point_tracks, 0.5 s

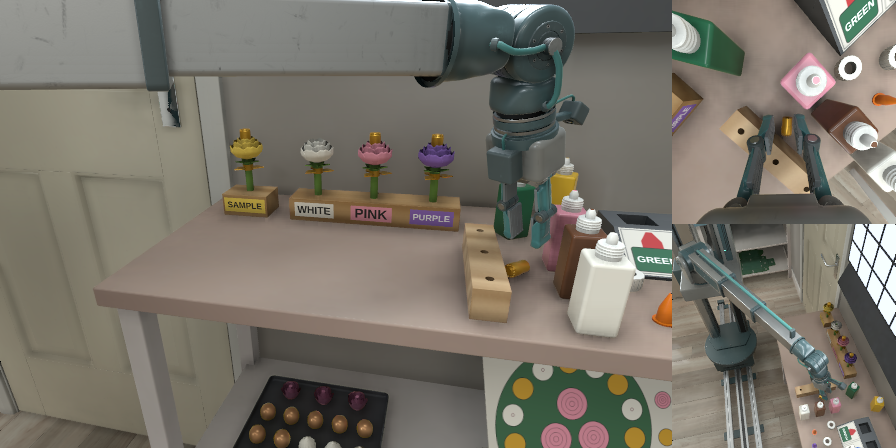R 242 6 547, 25 83 51, 57 30 -77, 25. Base. Camera 1077, -1 -92 -38
0: (523.3, 141.0, 0.486)
1: (509.8, 222.7, 0.564)
2: (542.1, 233.8, 0.530)
base: (0.000, 0.000, 0.000)

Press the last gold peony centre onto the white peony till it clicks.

0: (524.7, 157.8, 0.494)
1: (510.5, 238.8, 0.569)
2: (540.4, 251.7, 0.532)
